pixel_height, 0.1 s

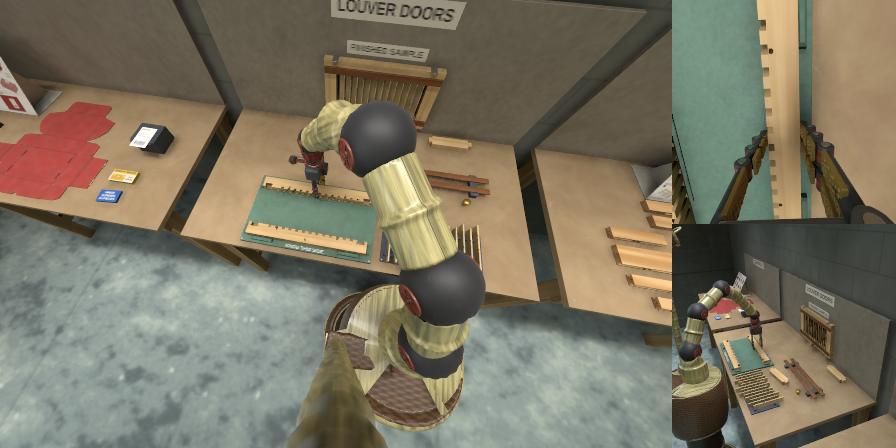R -73 808 518, 1 100 0, 19 0 98, 47. Base. Head 11 66. Camera 846, 0 91 40, 100 0 0

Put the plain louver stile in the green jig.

R317188038500500500517 B500500500
